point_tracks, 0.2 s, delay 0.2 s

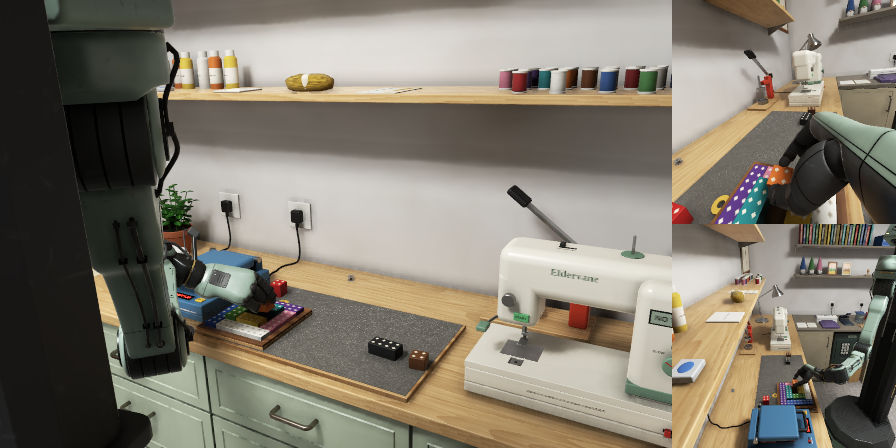R -172 174 1304, 44 50 75, 86 1 -51, 16, tips 19 31 149, 21 78 150, 8 54 76, -13 52 68. Base. Camera 632, -4 -95 -29
0: (232.1, 275.2, 1.215)
1: (255.7, 296.7, 1.313)
2: (267.8, 297.8, 1.295)
3: (0.019, 0.031, 0.149)
4: (0.021, 0.078, 0.150)
5: (0.008, 0.054, 0.076)
6: (-0.013, 0.052, 0.068)
base: (0.000, 0.000, 0.000)

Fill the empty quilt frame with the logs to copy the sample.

0: (230.6, 275.3, 1.223)
1: (257.3, 297.1, 1.317)
2: (264.2, 297.9, 1.306)
3: (0.021, 0.043, 0.146)
4: (0.022, 0.067, 0.147)
5: (0.008, 0.053, 0.076)
